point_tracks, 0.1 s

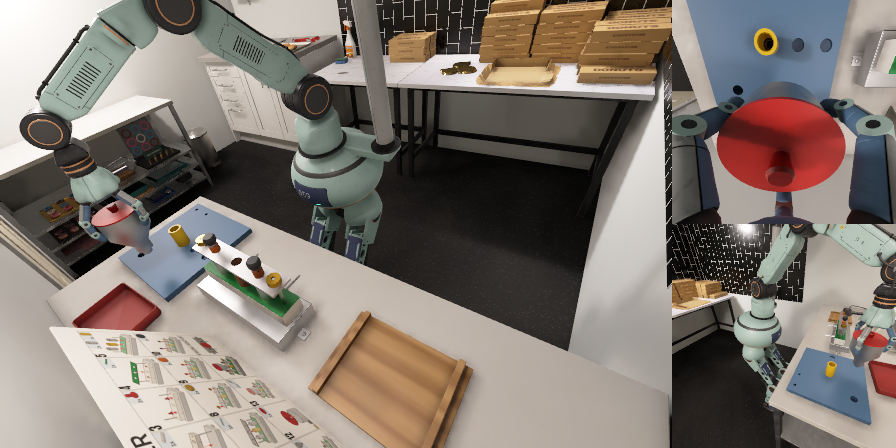R -531 -6 768, 17 74 65, 40 55 -73, 96, tips 0 -57 147, 45 26 146, -51 29 146. Base. Camera 1397, -17 -74 -65
0: (92.0, 181.2, 0.690)
1: (126.8, 208.9, 0.811)
2: (122.0, 234.0, 0.726)
3: (0.000, -0.057, 0.147)
4: (0.045, 0.026, 0.146)
5: (-0.051, 0.029, 0.146)
base: (0.000, 0.000, 0.000)

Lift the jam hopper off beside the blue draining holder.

0: (90.8, 180.6, 0.694)
1: (125.4, 209.7, 0.809)
2: (121.0, 231.4, 0.735)
3: (0.000, -0.027, 0.143)
4: (0.009, 0.005, 0.135)
5: (-0.013, 0.007, 0.138)
